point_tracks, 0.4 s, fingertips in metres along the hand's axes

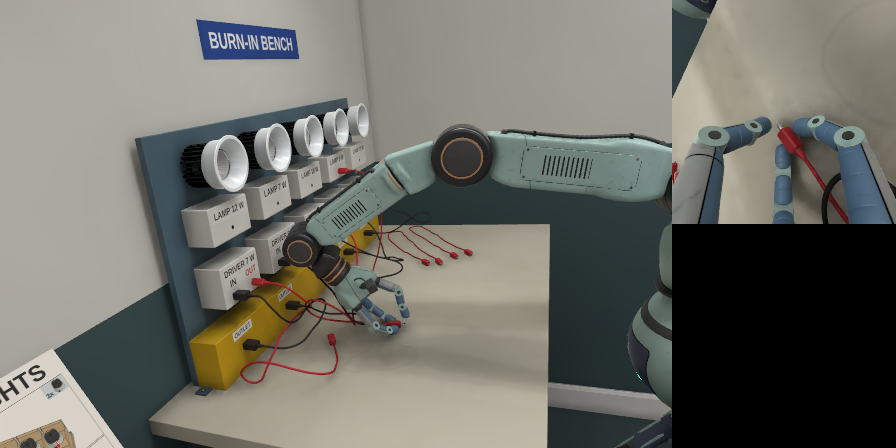R 123 201 1017, 75 64 17, -66 72 21, 27, tips 0 -24 147, 18 9 145, -18 9 145. Base. Camera 1298, -13 -95 -27
0: (351.2, 283.7, 0.996)
1: (401.8, 312.0, 1.012)
2: (386.3, 327.2, 1.021)
3 thumb: (0.000, -0.024, 0.147)
4 index: (0.018, 0.009, 0.145)
5 middle: (-0.018, 0.009, 0.145)
base: (0.000, 0.000, 0.000)

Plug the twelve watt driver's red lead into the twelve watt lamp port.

0: (350.6, 282.7, 0.995)
1: (403.0, 309.3, 1.009)
2: (384.0, 327.9, 1.021)
3 thumb: (0.000, -0.023, 0.147)
4 index: (0.024, 0.016, 0.147)
5 middle: (-0.023, 0.016, 0.148)
